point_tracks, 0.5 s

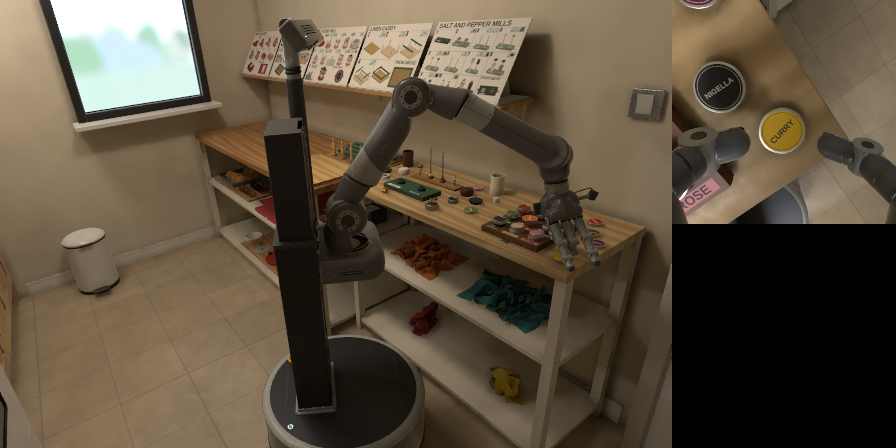R 641 68 1249, 28 90 33, -7 36 -93, 53, tips 0 -39 161, 30 125 157, 0 37 164, -30 122 159. Base. Camera 675, -8 -90 -42
0: (558.3, 208.3, 1.209)
1: (557.8, 241.9, 1.282)
2: (568.4, 252.7, 1.215)
3: (0.000, -0.039, 0.161)
4: (0.030, 0.125, 0.157)
5: (0.000, 0.037, 0.164)
6: (-0.030, 0.122, 0.159)
base: (0.000, 0.000, 0.000)

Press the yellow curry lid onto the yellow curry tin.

0: (557.0, 217.2, 1.220)
1: (556.6, 250.0, 1.294)
2: (567.1, 261.2, 1.226)
4: (0.030, 0.125, 0.156)
5: (0.000, 0.037, 0.163)
6: (-0.030, 0.126, 0.156)
